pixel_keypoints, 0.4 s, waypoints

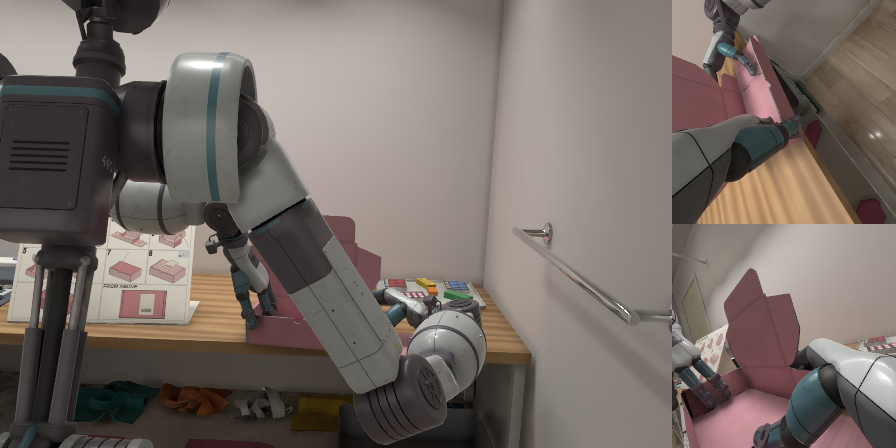R 50 234 1558, -88 46 13, -17 -56 81, 85, tips 36 8 153, 29 117 154, 6 109 154. L -241 191 1520, -50 73 46, -86 -44 -24, 28, tips 88 -108 107, 44 -151 141, 8 -162 148. Base. Camera 1329, 3 -98 -17

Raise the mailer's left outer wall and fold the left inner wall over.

R565619500523675504515631499t486499500i501494501m500500500 L410573509379621509394631508t500500500i499502501m500500501 B500500500
